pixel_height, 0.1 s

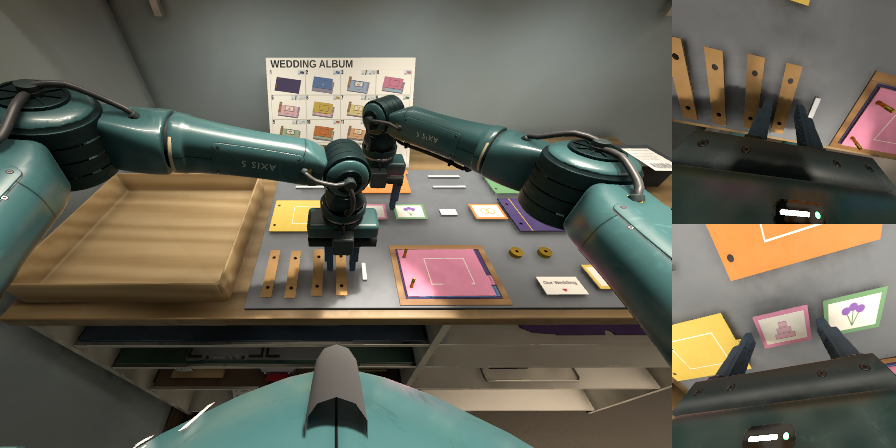R 86 398 483, -1 100 -1, 100 1 0, 86. L 10 399 307, -1 100 0, 100 1 0, 31. Base. Head 0 44. Camera 439, 0 69 72, 100 0 0

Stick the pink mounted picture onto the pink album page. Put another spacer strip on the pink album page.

R371206029500500500500 L340266030500500500500 B500500500 E499500
